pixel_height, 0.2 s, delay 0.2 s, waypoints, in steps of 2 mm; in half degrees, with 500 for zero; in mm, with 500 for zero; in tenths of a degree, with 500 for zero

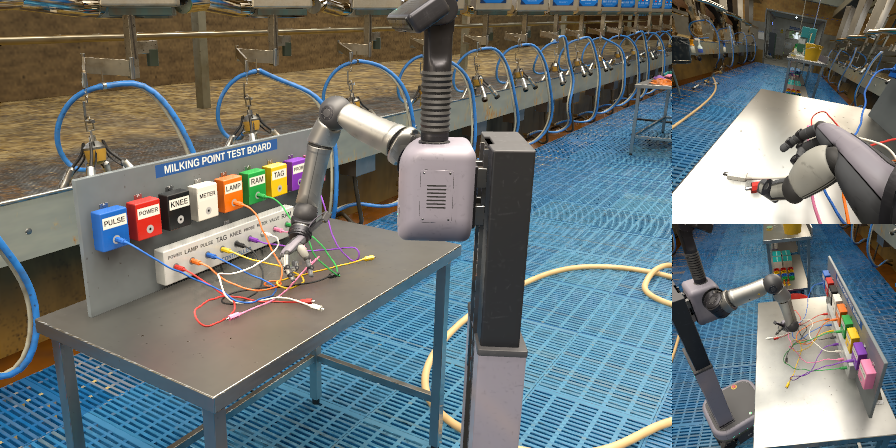R -94 651 1639, 36 78 -51, -79 -4 -61, 29, tips 12 11 105, 13 68 105, 5 36 63, -8 34 55. Base. Camera 1530, 0 30 95, 100 0 0

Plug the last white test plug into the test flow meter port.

R303291422503466496501t500500500m500500499r500500499 B500500500
